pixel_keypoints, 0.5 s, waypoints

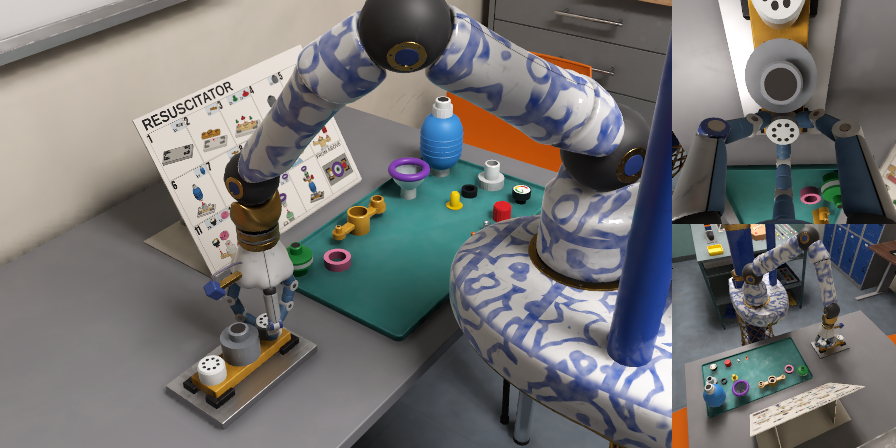R -103 148 1192, 4 84 55, -32 -51 80, 31, tips 0 -25 145, 20 12 145, -20 11 145. Base. Camera 833, -3 -83 -55

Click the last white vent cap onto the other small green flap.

R425554504435661509429640499t500527486i466481476m534481476 B500500500
